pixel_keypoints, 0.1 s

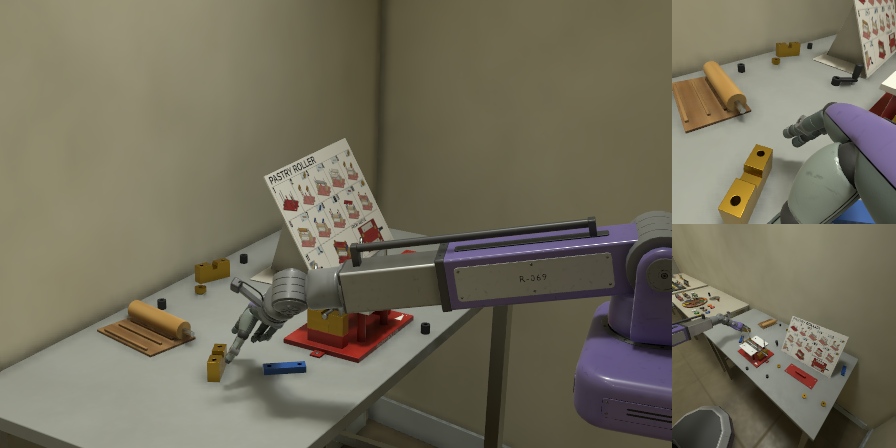R -196 232 2023, -55 77 31, 7 -32 94, 93, tips 15 -8 122, 24 102 120, 6 103 123, -8 31 78, -18 32 70. Base. Camera 1800, 1 -95 -32

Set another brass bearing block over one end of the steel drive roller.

R421618504383707504392669504i500500500m500500500r500500499l500500500 B500500500
